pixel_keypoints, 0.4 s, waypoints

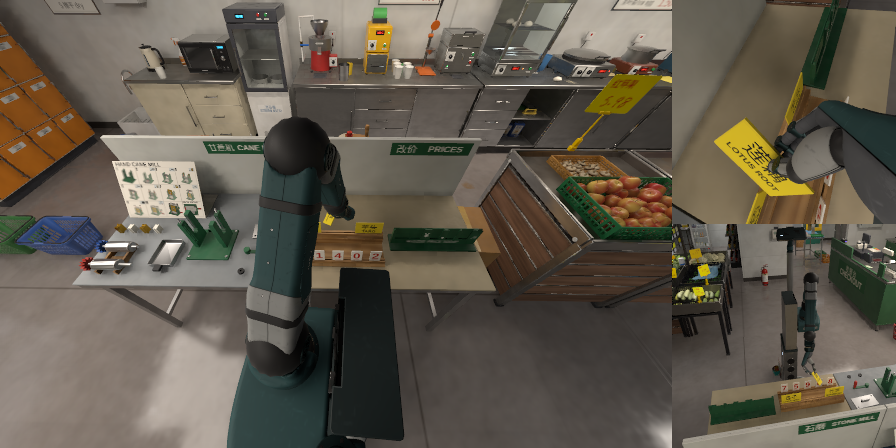R 3 -52 921, -45 -5 89, 83 34 44, 0, tips 16 40 124, 24 54 125, 7 53 125. Base. Head -86 50. Camera 1710, 0 -64 -77

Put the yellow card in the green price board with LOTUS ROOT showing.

R515480493498480494502481494t502518493i498492497m499490495
